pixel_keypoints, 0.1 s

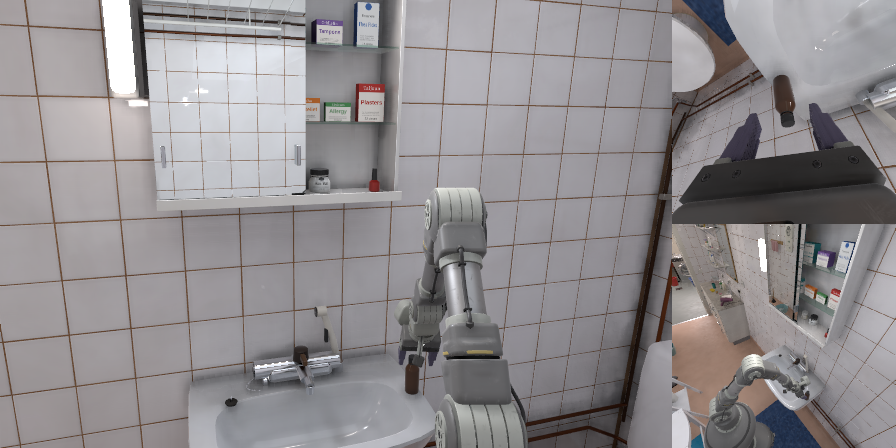R 216 364 1270, 0 73 68, -100 -3 3, 68. Camera 784, 2 -97 -24

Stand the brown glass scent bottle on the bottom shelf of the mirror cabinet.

R585686479595707496562706495
